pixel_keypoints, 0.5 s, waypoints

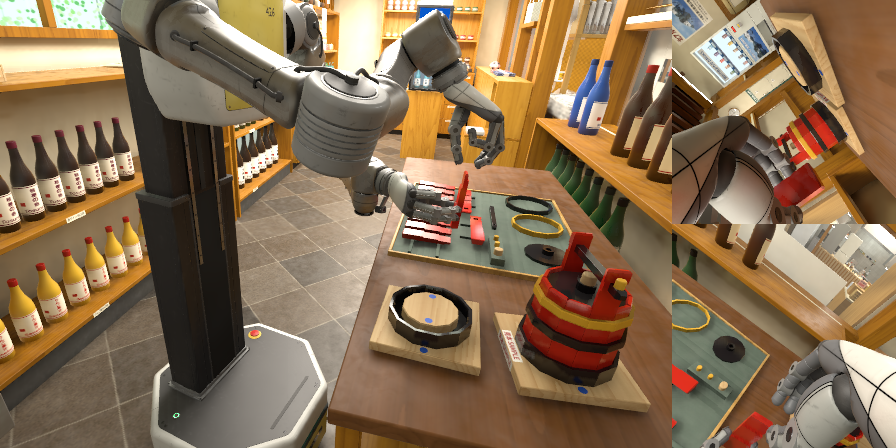R 262 -129 767, -6 90 43, 97 16 -20, 21, tips 16 32 134, 25 69 135, 7 69 135, -11 43 71. L 245 -31 823, 97 16 -20, 25 -40 88, 27, tips 15 -28 134, 25 -72 135, 7 -71 135, -11 -47 60. Base. Camera 1267, 4 -90 -43

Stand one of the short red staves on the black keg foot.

R644328526618417522642423523t500500500i500500500m500500500r500500500 L558467501614474491615482507t501483495i499509498m500509497r500501500 B500500500
